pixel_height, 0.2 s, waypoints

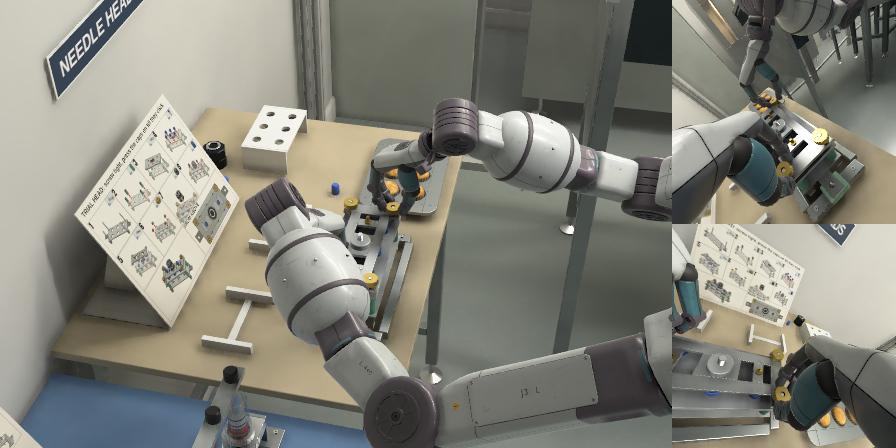R 88 1211 1520, -1 100 0, -78 -1 62, 19, tips 21 38 153, 34 78 155, 9 76 154. L -53 1215 1330, -2 100 0, -48 -1 -88, 19, tips 22 -38 153, 34 -77 154, 9 -77 154. Base. Camera 1349, -2 64 77, 100 3 0

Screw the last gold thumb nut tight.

R393202140501525499486t500503499i500498500m500499500 L323268137500525499485t499496499i500502500m500501500 B501500500
